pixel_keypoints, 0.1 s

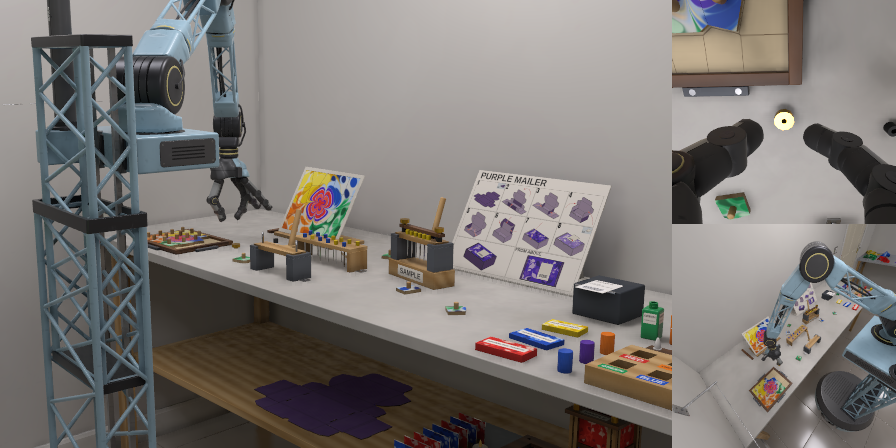R -331 -33 2674, 0 98 19, 79 -12 60, 32, tips 0 -29 176, 30 120 161, 0 26 178, -30 124 158. Camera 583, 0 -98 -19

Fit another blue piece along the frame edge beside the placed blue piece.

R414428491406486493424483490t500500500i500503497m500501500r500501500
